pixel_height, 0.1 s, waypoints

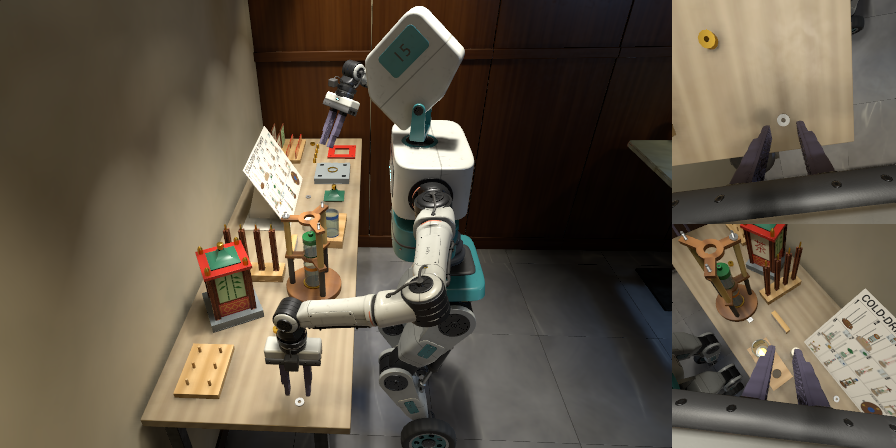R -52 692 1534, -38 87 -33, -66 0 75, 28. L -124 1001 746, 0 100 0, 100 0 -6, 40. Base. Camera 1060, -2 56 83, 100 3 0

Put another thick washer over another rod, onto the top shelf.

R326142367 L298393038 B500500500
